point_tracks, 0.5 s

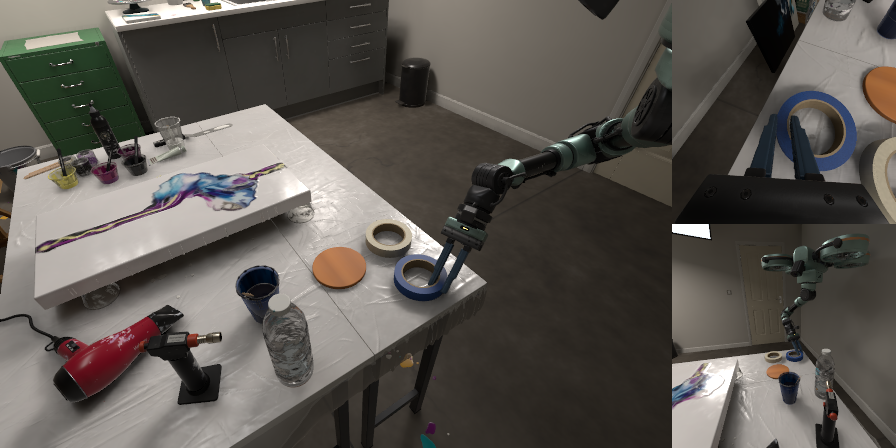R 217 127 736, -41 91 9, -77 -40 50, 18. Camera 1349, -4 -75 -66
0: (463.8, 231.8, 0.725)
1: (446.6, 287.8, 0.727)
2: (430.2, 279.0, 0.745)

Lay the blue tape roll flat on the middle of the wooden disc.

0: (464.6, 226.3, 0.714)
1: (442.5, 280.7, 0.720)
2: (433.7, 276.0, 0.730)
